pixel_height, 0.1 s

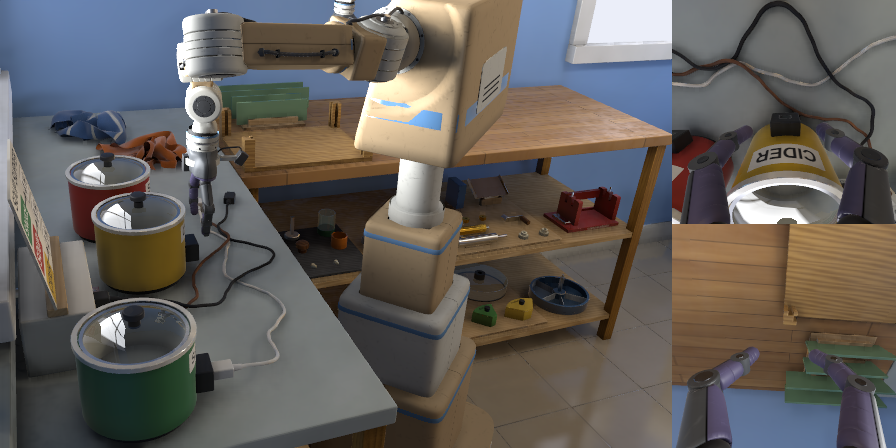R 43 528 2113, -2 100 6, -91 0 -40, 58, tips 0 -37 146, 0 37 146. L -226 631 1241, -5 100 -2, 40 0 -92, 74, tips 0 46 146, 0 -45 147. Base. Camera 738, 3 45 89, 100 -6 0

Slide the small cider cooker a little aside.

R338061211500500500501t500500500i500500501 L195229082500500500491t500495501i500505500 B500500500
